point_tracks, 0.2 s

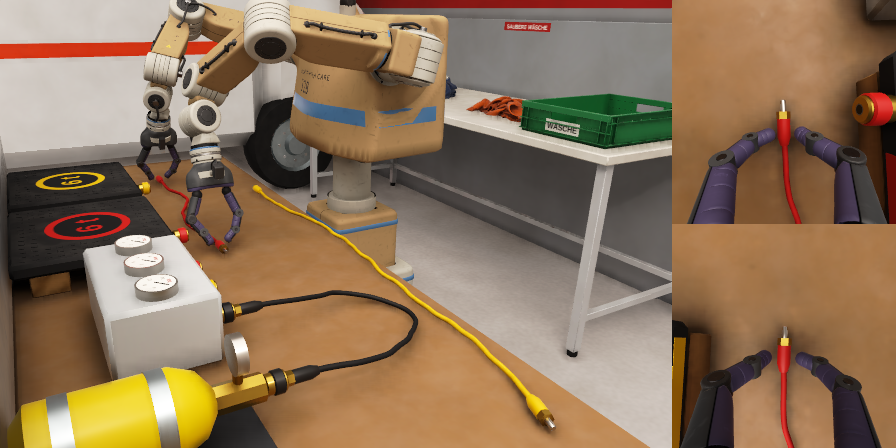R -483 -137 1573, -17 78 60, 88 -16 45, 27, tips 0 -22 146, 0 21 146. L -232 26 1141, 15 99 4, -87 16 -46, 21, tips 0 20 145, 0 -18 145. Base. Camera 448, 1 -94 -35
0: (157.8, 134.9, 1.501)
1: (149.7, 174.1, 1.562)
2: (167.1, 172.1, 1.584)
3: (0.000, -0.022, 0.146)
4: (0.000, 0.021, 0.146)
10: (208.3, 176.0, 1.136)
11: (208.1, 237.6, 1.131)
12: (228.1, 234.2, 1.150)
13: (0.000, 0.020, 0.145)
14: (0.000, -0.018, 0.145)
base: (0.000, 0.000, 0.000)

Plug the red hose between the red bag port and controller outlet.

0: (158.0, 138.1, 1.506)
1: (149.6, 177.0, 1.567)
2: (167.4, 175.0, 1.589)
3: (0.000, -0.023, 0.146)
4: (0.000, 0.021, 0.147)
10: (209.4, 181.1, 1.136)
11: (207.2, 243.0, 1.130)
12: (230.9, 238.9, 1.152)
13: (0.000, 0.023, 0.146)
14: (0.000, -0.023, 0.146)
